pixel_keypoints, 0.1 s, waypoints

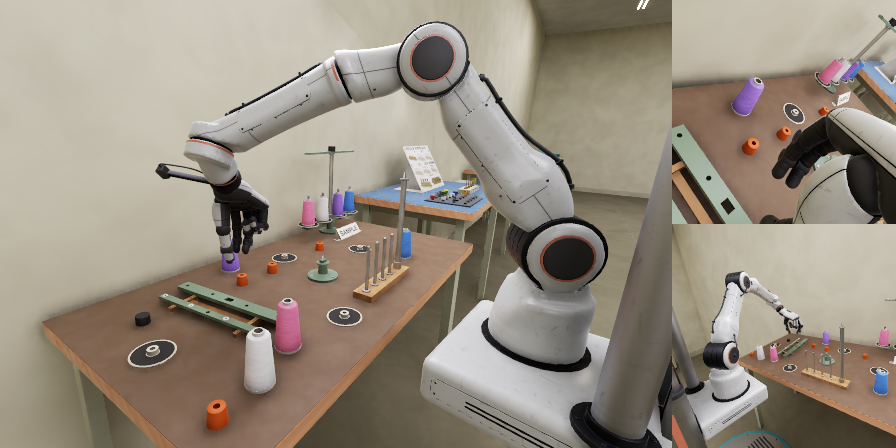R -249 65 839, -3 96 26, 12 -26 96, 45, tips 22 33 176, 33 100 178, 9 100 177, -14 57 93, -30 56 84. Base. Camera 458, 3 -96 -27

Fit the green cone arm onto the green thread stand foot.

R390513543383587544402571541t499497501i501503500m500503501r500500500l500500500 B500500500
